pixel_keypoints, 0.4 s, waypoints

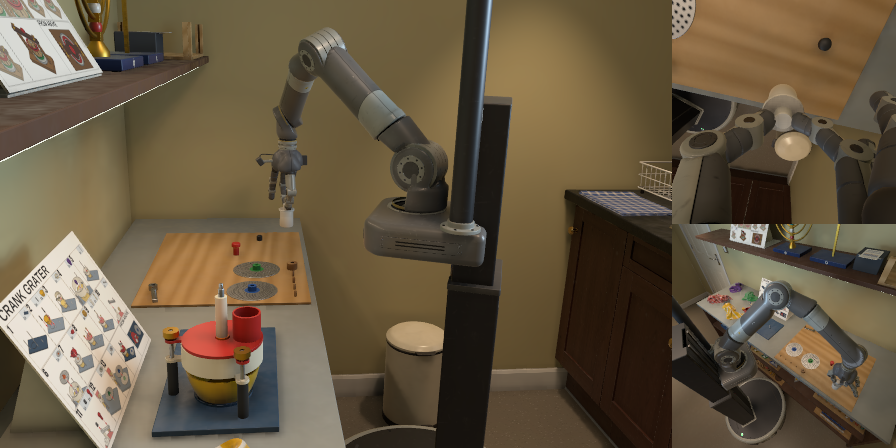R -161 -73 2063, -3 96 28, -30 -28 91, 16, tips 0 -22 175, 30 98 174, 0 17 177, -30 100 174. Base. Camera 672, 3 -96 -28

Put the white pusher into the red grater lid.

R448408441448467445447464440t500513495i500497502m500480492r500496502 B500500500
